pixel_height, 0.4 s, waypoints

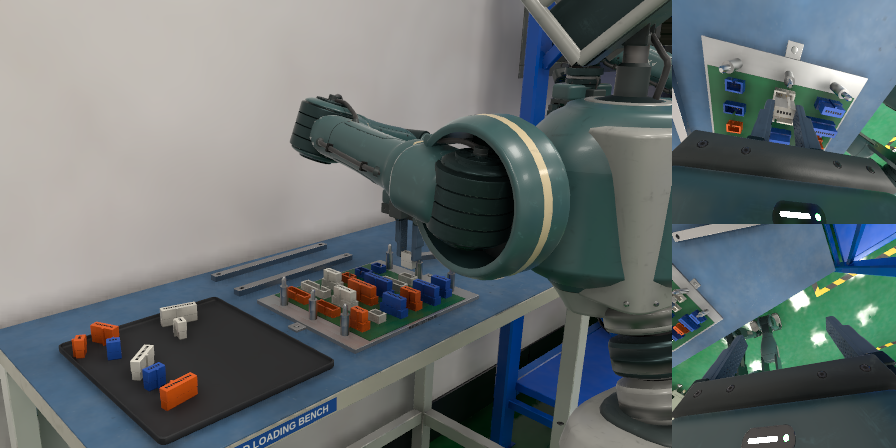R 476 212 1256, 0 100 0, 90 0 43, 110. L 147 410 1182, 1 100 0, 68 0 -74, 27. Base. Camera 483, 0 29 96, 100 -1 0

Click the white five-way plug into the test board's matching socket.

R575145272 L407258057500500500473
